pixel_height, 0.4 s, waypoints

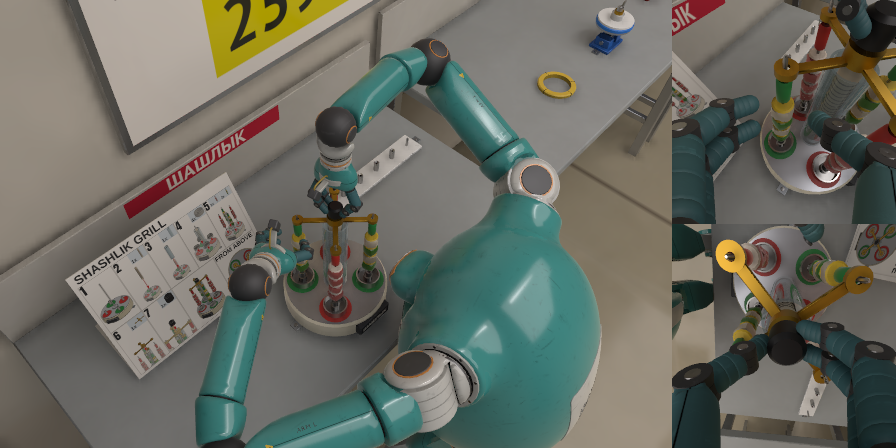R 0 990 780, 0 100 1, -85 -1 52, 21, tips 0 -19 145, 12 18 146, -12 21 147. L -96 1034 728, 22 57 79, 96 0 -26, 40, tips 0 29 145, 12 -28 146, -12 -28 146. Base. Camera 1334, 0 80 60, 100 0 0

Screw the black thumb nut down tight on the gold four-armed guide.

R335207345500603501485t500518492i500487496m500481493 L289240299500500500501t500500500i500500500m500500500 B500500500
